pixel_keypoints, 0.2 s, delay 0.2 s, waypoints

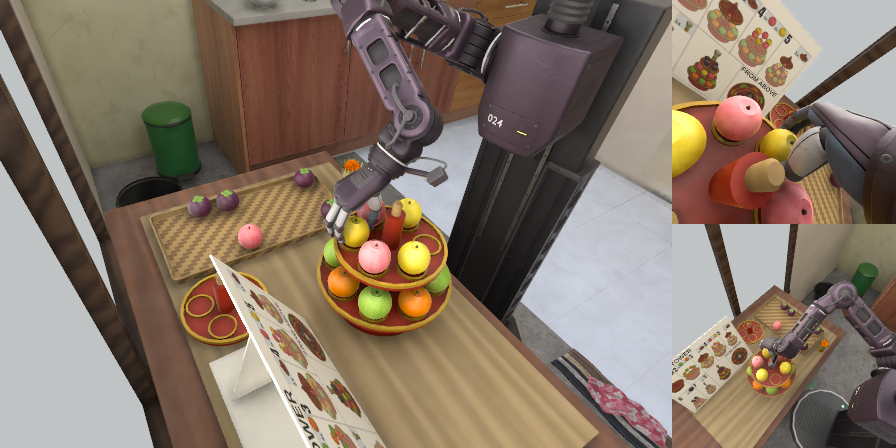R 31 11 695, -6 74 67, -90 26 -36, 43, tips 12 11 105, 20 66 105, 5 66 105, -8 35 49, -18 35 44. Base. Camera 659, 6 -74 -67

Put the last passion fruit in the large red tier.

R524420500534500501499516498t501497500i500504500m500503500r500499501l501499501 B500500500
